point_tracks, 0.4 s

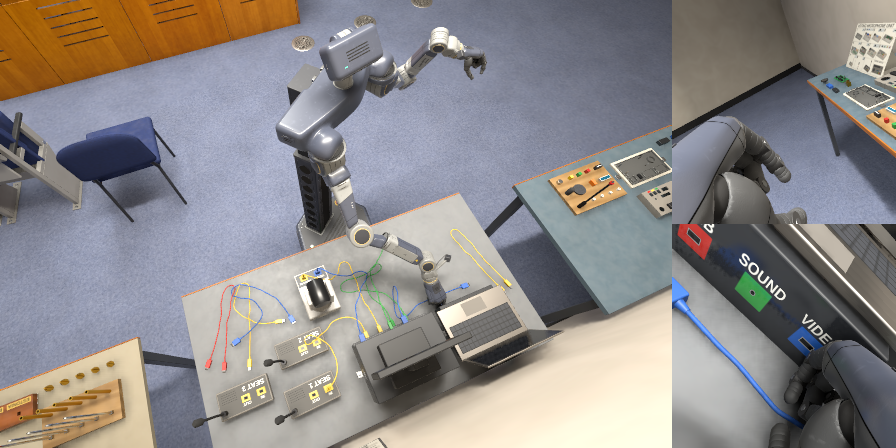R 427 318 1487, 0 43 90, 51 78 -37, 9, tips 17 30 106, 18 64 107, 6 43 75, -10 40 66, -21 39 60. L 580 -619 1399, 43 56 71, -87 47 15, 14, tips 15 -27 124, 15 -67 125, 6 -43 74, -10 -40 66, -22 -39 60. Base. Camera 1477, 0 -43 -90
0: (440.1, 288.6, 1.379)
1: (430.4, 292.7, 1.493)
2: (434.5, 298.4, 1.482)
3: (0.017, 0.030, 0.106)
4: (0.018, 0.064, 0.107)
5: (0.006, 0.043, 0.075)
6: (-0.010, 0.040, 0.066)
7: (-0.021, 0.039, 0.060)
10: (471.5, 45.7, 1.314)
11: (471.8, 75.0, 1.402)
12: (479.4, 70.6, 1.397)
13: (0.015, -0.027, 0.124)
14: (0.015, -0.067, 0.125)
15: (0.006, -0.043, 0.074)
16: (-0.010, -0.040, 0.066)
17: (-0.022, -0.039, 0.060)
base: (0.000, 0.000, 0.000)

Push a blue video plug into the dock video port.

0: (439.9, 288.7, 1.381)
1: (430.7, 293.5, 1.494)
2: (433.7, 297.7, 1.486)
3: (0.017, 0.034, 0.106)
4: (0.018, 0.058, 0.107)
6: (-0.009, 0.040, 0.066)
10: (471.7, 45.9, 1.314)
11: (471.9, 75.1, 1.402)
12: (479.6, 70.8, 1.397)
13: (0.014, -0.027, 0.125)
15: (0.007, -0.044, 0.074)
17: (-0.021, -0.040, 0.059)
